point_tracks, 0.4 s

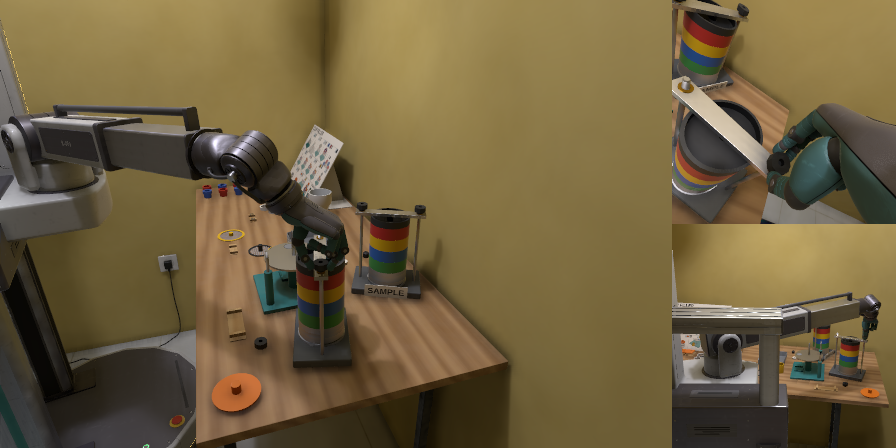R -28 70 728, -1 92 40, 99 -6 16, 20, tips 16 30 121, 24 64 123, 6 64 122, -8 28 68, -16 30 58. Base. Camera 1376, 0 -91 -40
0: (319.4, 199.8, 0.680)
1: (308.9, 262.3, 0.725)
2: (330.4, 260.7, 0.731)
3: (0.016, 0.030, 0.121)
4: (0.024, 0.064, 0.123)
5: (0.006, 0.064, 0.122)
6: (-0.008, 0.028, 0.068)
7: (-0.016, 0.030, 0.058)
base: (0.000, 0.000, 0.000)

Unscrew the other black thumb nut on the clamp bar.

0: (319.3, 200.4, 0.678)
1: (308.8, 263.2, 0.723)
2: (331.4, 260.8, 0.731)
3: (0.016, 0.028, 0.121)
4: (0.024, 0.066, 0.123)
5: (0.006, 0.065, 0.122)
6: (-0.008, 0.029, 0.069)
7: (-0.016, 0.030, 0.059)
